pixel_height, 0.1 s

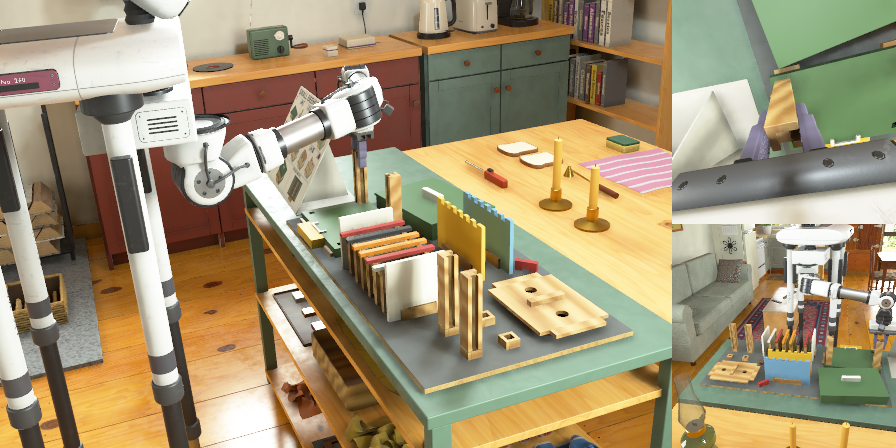R 18 650 1955, 0 100 0, 33 0 -94, 30. Base. Camera 807, -3 39 92, 100 7 0

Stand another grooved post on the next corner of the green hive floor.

R359160156501500500514 B500500500
